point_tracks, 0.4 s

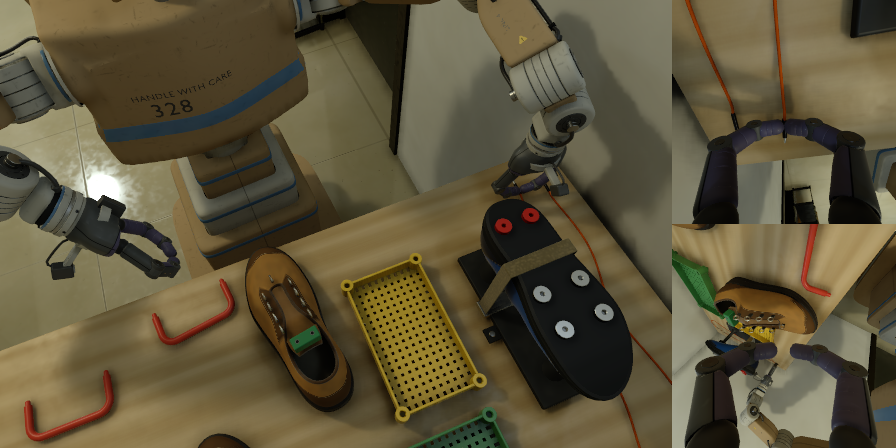R -227 51 695, 67 41 61, -42 -47 78, 13, tips 0 -15 130, 0 14 130. L 338 -58 897, 5 48 88, -96 25 -8, 0, tips 0 9 129, 0 -8 130. Base. Camera 794, -5 -48 -88
0: (94.8, 224.4, 0.621)
1: (178.5, 264.8, 0.682)
2: (174.7, 252.9, 0.707)
3: (0.000, -0.015, 0.130)
4: (0.000, 0.014, 0.130)
10: (537.8, 152.8, 0.791)
11: (512.4, 193.2, 0.896)
12: (522.5, 190.6, 0.897)
13: (0.000, 0.009, 0.129)
14: (0.000, -0.008, 0.130)
base: (0.000, 0.000, 0.000)

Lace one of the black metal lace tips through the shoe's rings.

0: (94.5, 224.3, 0.621)
1: (178.3, 264.6, 0.682)
2: (174.5, 252.8, 0.707)
4: (0.000, 0.014, 0.131)
10: (534.0, 142.1, 0.771)
11: (508.8, 185.3, 0.875)
12: (518.5, 181.6, 0.877)
13: (0.000, 0.006, 0.128)
14: (0.000, -0.004, 0.128)
